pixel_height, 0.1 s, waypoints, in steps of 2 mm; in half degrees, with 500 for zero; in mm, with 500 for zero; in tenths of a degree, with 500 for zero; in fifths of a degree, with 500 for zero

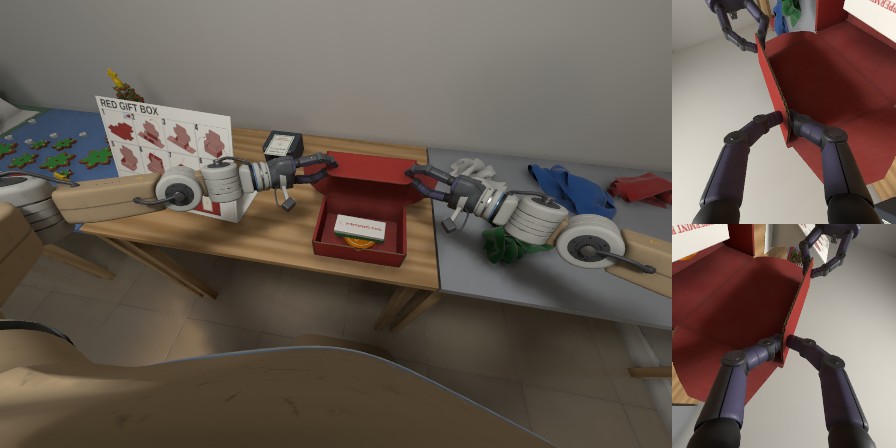R 170 357 382, -74 17 65, -30 -95 -10, 0, tips 0 -7 145, 0 8 146. L -10 356 412, 91 17 38, -26 95 19, 0, tips 0 8 146, 0 -7 145. Base. Head 10 55. Camera 1372, 0 82 57, 100 0 0

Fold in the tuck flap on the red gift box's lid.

R409178503515496487500t500505498i500490496 L331169504518503508501t500495498i500509497 B500500500 E495499
